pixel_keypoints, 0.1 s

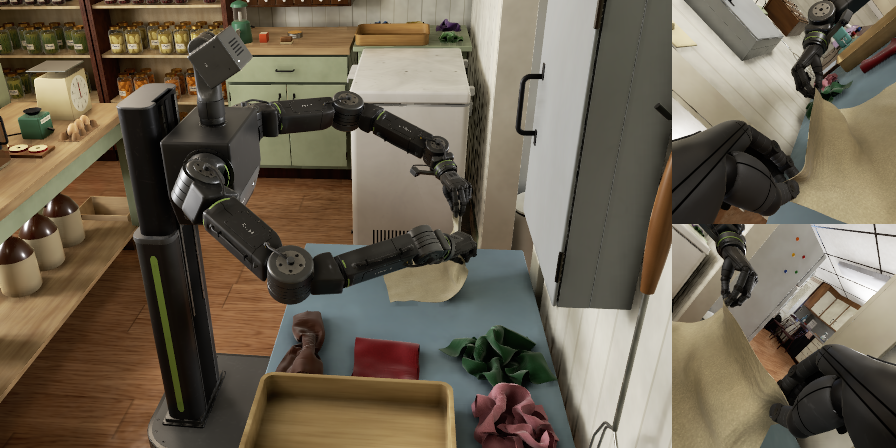R 299 85 1550, 35 64 69, 64 -70 32, 0, tips 13 37 103, 19 47 106, 5 46 104, -8 36 47, -18 35 43. L 327 -30 1763, 16 99 5, -27 0 96, 0, tips 13 -36 103, 20 -46 105, 5 -45 104, -9 -36 47, -18 -35 42. Base. Camera 1675, -3 -88 -47

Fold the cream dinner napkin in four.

R617510502624563501631551502t501505498i499495498m500497498r500500500l500500500 L615421501620486502624486502t500494498i499505498m500503499r500500500l501501501 B500500500
